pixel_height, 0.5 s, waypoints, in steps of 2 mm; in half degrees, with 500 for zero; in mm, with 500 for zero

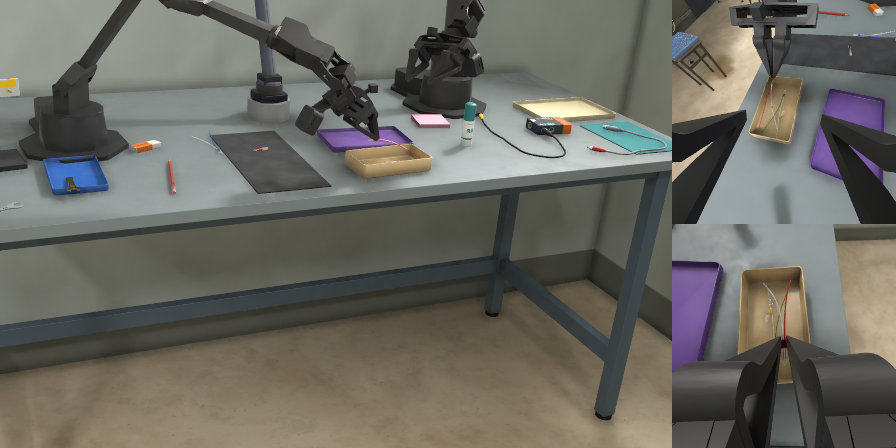R 109 558 1668, 53 81 25, 43 0 -90, 5. L 207 469 1792, -53 66 -54, -59 17 79, 66. Camera 1416, 3 41 91, 100 -6 0

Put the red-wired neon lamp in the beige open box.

R371158405496501509496 L420078474500500500500
